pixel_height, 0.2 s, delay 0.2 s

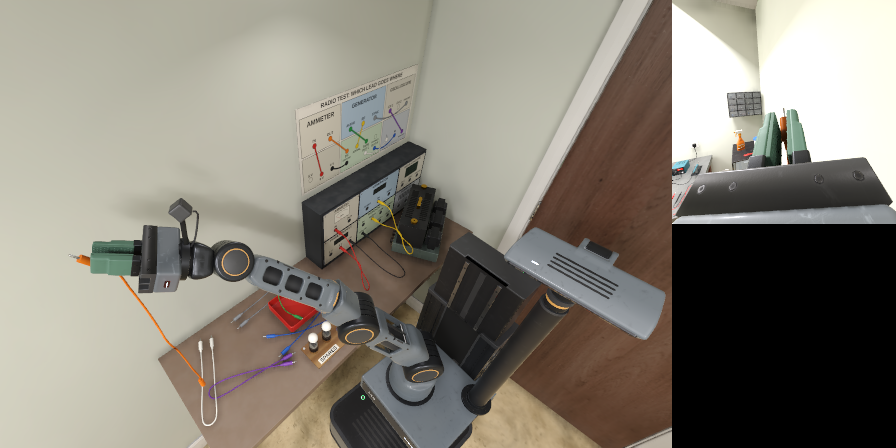R -344 368 320, -84 -42 -34, -31 -14 94, 11. Base. Camera 1039, 1 68 73, 100 -1 0

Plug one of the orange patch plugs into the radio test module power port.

R100257671500500500489 B500500500
